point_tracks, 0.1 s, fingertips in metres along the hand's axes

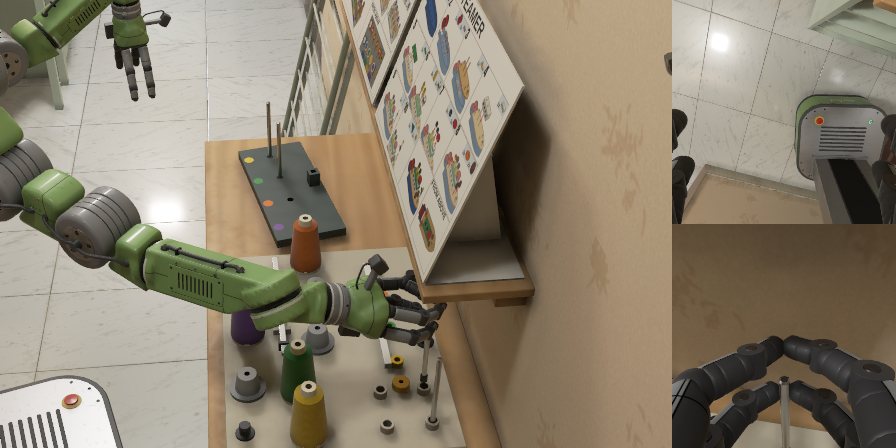R 142 131 1407, 90 11 43, 29 59 -75, 0, tips 18 -6 146, 18 7 146, -18 10 147, -18 -10 147. L -437 -319 2058, -2 79 61, 38 57 -73, 126, tips 18 74 147, 18 -74 147, -18 -74 147, -18 74 147. Base. Camera 1144, 1 -79 -61
0: (358.9, 305.2, 1.355)
1: (427.8, 306.4, 1.414)
2: (432.8, 315.3, 1.399)
3 thumb: (0.018, -0.006, 0.146)
4 index: (0.018, 0.007, 0.146)
5 middle: (-0.018, 0.010, 0.147)
6 ring: (-0.018, -0.010, 0.147)
10: (127.7, 25.9, 1.985)
11: (142.0, 92.3, 2.005)
12: (126.8, 61.4, 2.111)
13 thumb: (0.018, 0.074, 0.147)
14 index: (0.018, -0.074, 0.147)
15 middle: (-0.018, -0.074, 0.147)
16 ring: (-0.018, 0.074, 0.147)
base: (0.000, 0.000, 0.000)

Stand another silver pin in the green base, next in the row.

0: (352.4, 286.4, 1.353)
1: (421.7, 288.3, 1.412)
2: (426.6, 297.0, 1.397)
3 thumb: (0.018, -0.004, 0.145)
4 index: (0.018, 0.003, 0.145)
5 middle: (-0.018, 0.004, 0.145)
6 ring: (-0.018, -0.005, 0.145)
10: (127.5, 25.8, 1.985)
11: (141.9, 92.2, 2.005)
12: (126.7, 61.4, 2.112)
